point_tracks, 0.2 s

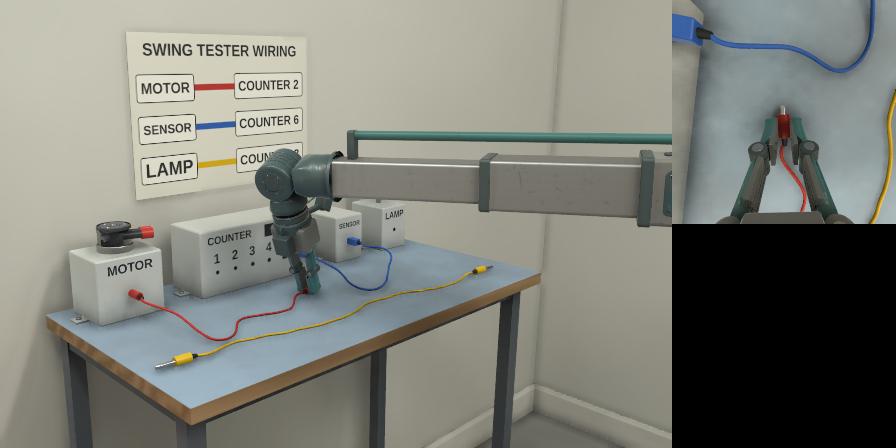R -51 110 1295, 18 85 49, 84 13 -53, 13. Base. Camera 426, 0 -97 -23
0: (293.4, 227.5, 1.236)
1: (300.1, 280.9, 1.304)
2: (314.4, 283.9, 1.286)
base: (0.000, 0.000, 0.000)

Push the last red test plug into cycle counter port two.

0: (293.6, 220.5, 1.232)
1: (302.0, 274.9, 1.297)
2: (311.3, 276.6, 1.287)
base: (0.000, 0.000, -0.001)
